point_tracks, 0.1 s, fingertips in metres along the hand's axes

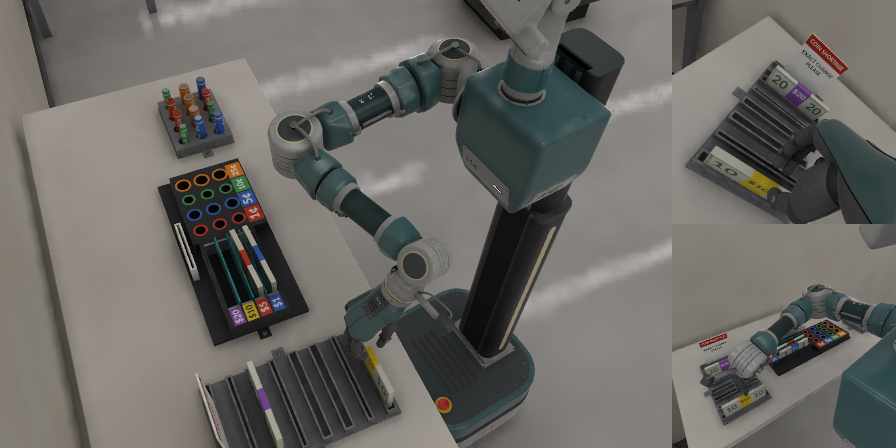R 63 219 1195, 5 58 81, -92 35 -19, 21, tips 15 29 124, 24 64 125, 7 65 125, -10 41 66, -21 40 59. Base. Camera 1179, 1 -61 -79
0: (369.4, 313.7, 1.098)
1: (380.5, 341.0, 1.199)
2: (359.9, 349.6, 1.191)
3 thumb: (0.015, 0.029, 0.124)
4 index: (0.024, 0.064, 0.125)
5 middle: (0.007, 0.065, 0.125)
6 ring: (-0.010, 0.041, 0.066)
7 little: (-0.021, 0.040, 0.059)
base: (0.000, 0.000, 0.000)

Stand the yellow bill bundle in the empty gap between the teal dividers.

0: (371.6, 317.9, 1.103)
1: (382.8, 344.9, 1.203)
2: (362.1, 353.7, 1.196)
4 index: (0.024, 0.065, 0.125)
7 little: (-0.021, 0.039, 0.059)
